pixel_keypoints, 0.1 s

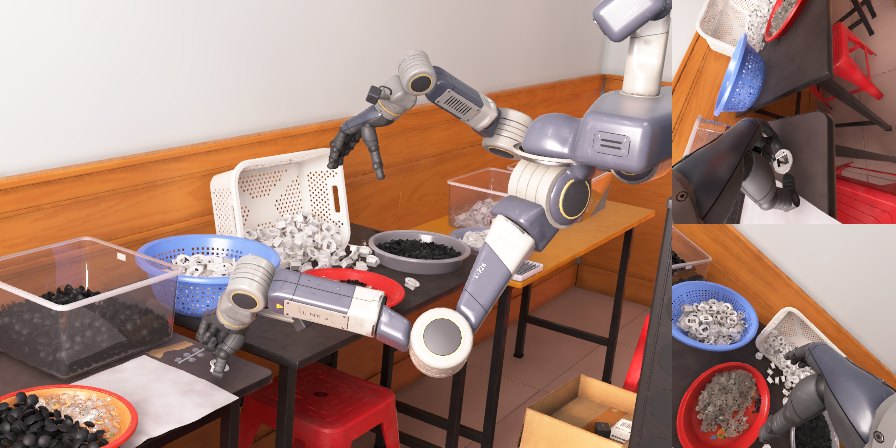R 40 -112 1968, -6 96 28, -81 -21 55, 96, tips 15 -12 123, 21 106 124, 4 106 125, -13 107 122, -28 104 102. L -203 248 1651, -39 89 24, 5 28 -96, 26, tips 16 -18 107, 16 -75 107, 6 -43 74, -10 -40 66, -21 -39 59. Camera 717, 7 -96 -28

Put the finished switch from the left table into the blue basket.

R523328500543424500496408500 L404630498377727502380712499t500500500i501500500m500500500r500500500l500500500
